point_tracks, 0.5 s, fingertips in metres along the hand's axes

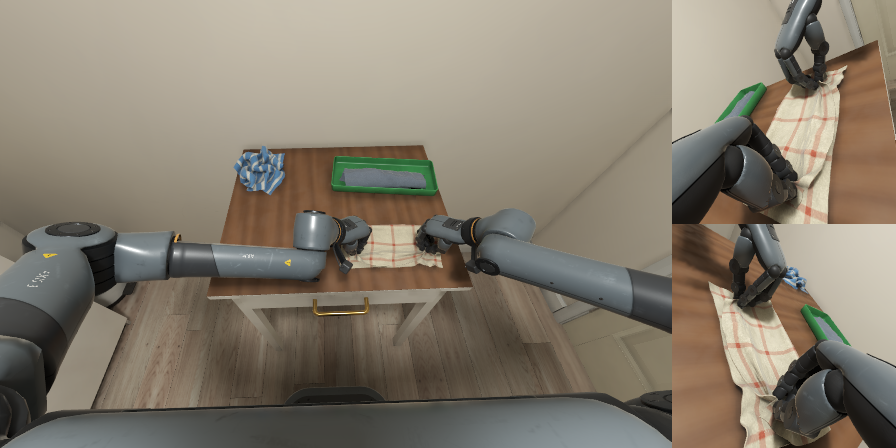R 243 63 719, -4 54 84, -69 -62 37, 0, tips 17 42 121, 24 58 124, 6 55 123, -13 53 121. L 53 66 717, 5 55 83, -73 59 -34, 0, tips 15 -37 124, 24 -50 125, 6 -49 126, -13 -48 121. Base. Head -2 54. Camera 1440, 0 -59 -81
0: (443.8, 222.2, 0.618)
1: (429.8, 249.4, 0.715)
2: (423.6, 244.4, 0.723)
3 thumb: (0.017, 0.042, 0.121)
4 index: (0.024, 0.058, 0.124)
5 middle: (0.006, 0.055, 0.123)
6 ring: (-0.013, 0.053, 0.121)
10: (355.7, 223.1, 0.616)
11: (352.6, 250.4, 0.713)
12: (357.9, 245.7, 0.720)
13 thumb: (0.015, -0.037, 0.124)
14 index: (0.024, -0.050, 0.125)
15 middle: (0.006, -0.049, 0.126)
16 ring: (-0.013, -0.048, 0.121)
base: (0.000, 0.000, 0.000)
head: (-0.029, 0.942)

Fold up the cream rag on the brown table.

0: (444.8, 223.0, 0.618)
1: (430.7, 250.1, 0.715)
2: (424.5, 245.2, 0.722)
3 thumb: (0.017, 0.039, 0.122)
4 index: (0.024, 0.057, 0.124)
5 middle: (0.006, 0.058, 0.124)
6 ring: (-0.014, 0.059, 0.121)
10: (354.7, 224.1, 0.617)
11: (351.7, 251.0, 0.714)
12: (357.1, 246.3, 0.721)
13 thumb: (0.017, -0.046, 0.121)
14 index: (0.024, -0.048, 0.123)
15 middle: (0.006, -0.049, 0.124)
16 ring: (-0.013, -0.052, 0.121)
head: (-0.031, 0.943)
